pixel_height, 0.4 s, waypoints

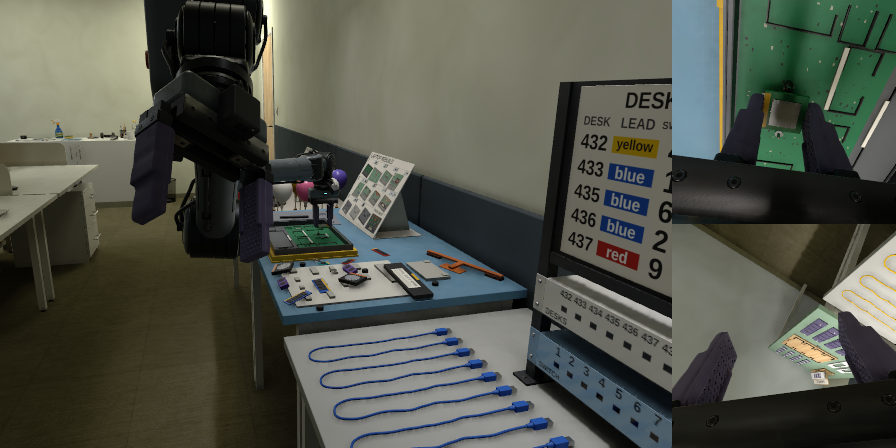R -102 101 381, 8 74 -67, 61 49 62, 94. L -41 419 1637, 0 100 0, -96 0 -27, 37. Base. Camera 490, 0 25 97, 100 -1 0

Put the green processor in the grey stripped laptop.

R206225389500500500500 L321225056500500500494 B500500500
